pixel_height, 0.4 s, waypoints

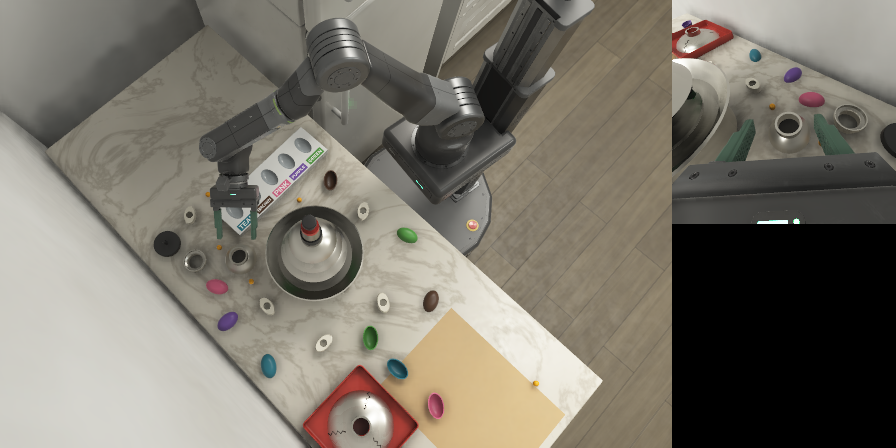R -248 1167 336, -1 54 -84, -100 0 2, 74. Camera 1266, 0 96 30, 100 0 0

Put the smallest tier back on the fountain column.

R236243064500499500500
